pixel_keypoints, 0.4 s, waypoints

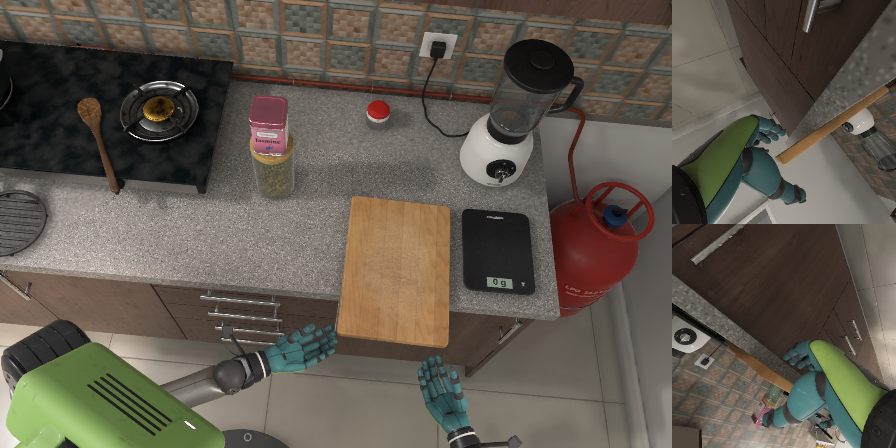R 238 313 1234, -23 -97 -4, -17 0 99, 86, tips 15 -4 124, 21 97 125, 4 97 125, -12 98 122, -28 98 106. L -37 238 1257, 81 -54 -24, -41 -23 -88, 86, tips 15 4 124, 21 -97 126, 4 -97 126, -12 -98 121, -27 -98 105. Camera 1232, 4 -47 -88

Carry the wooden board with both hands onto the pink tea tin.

R613769509608699520595686500t500513500i500487500m500488500r500488500l501490503 L453686506487646513503650498t500488500i500511500m500511500r500513500l500507503
